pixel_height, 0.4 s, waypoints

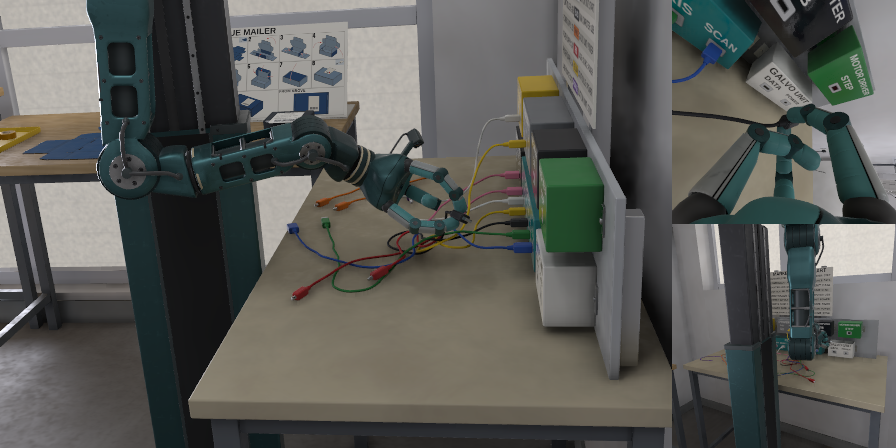R 148 423 1219, 82 38 -42, -27 -39 -88, 21, tips 0 29 105, 11 6 150, -12 7 150. Base. Camera 554, -2 33 94, 100 7 0

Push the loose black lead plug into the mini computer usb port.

R466187172525489451485t500500500i483490489m518490488 B500500500
